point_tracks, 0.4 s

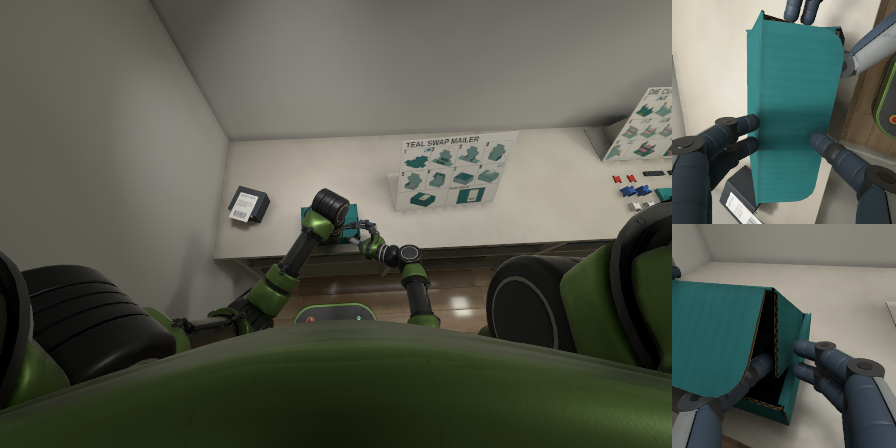R 82 11 945, -36 -57 74, 91 -37 15, 18, tips 0 -19 145, 12 17 147, -12 15 146. L -18 7 877, -4 -9 100, 6 99 9, 46, tips 0 33 145, 12 -31 147, -12 -30 146. Base. Camera 978, 0 -39 -92
0: (372.4, 246.9, 0.856)
1: (352.6, 228.0, 0.942)
2: (361.9, 224.1, 0.948)
3: (0.000, -0.019, 0.145)
4: (0.012, 0.017, 0.147)
5: (-0.012, 0.015, 0.146)
10: (330.6, 229.0, 0.758)
11: (330.5, 234.8, 0.880)
12: (329.2, 215.5, 0.874)
13: (0.000, 0.033, 0.145)
14: (0.012, -0.031, 0.147)
15: (-0.012, -0.030, 0.146)
base: (0.000, 0.000, 0.000)

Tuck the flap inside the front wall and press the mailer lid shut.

0: (373.4, 247.7, 0.852)
1: (351.6, 229.9, 0.938)
2: (363.8, 224.6, 0.946)
3: (0.000, -0.028, 0.146)
4: (0.012, 0.020, 0.147)
5: (-0.012, 0.019, 0.146)
10: (330.5, 229.3, 0.759)
11: (330.2, 232.0, 0.881)
12: (329.3, 218.5, 0.876)
13: (0.000, 0.028, 0.144)
14: (0.012, -0.024, 0.145)
15: (-0.012, -0.025, 0.146)
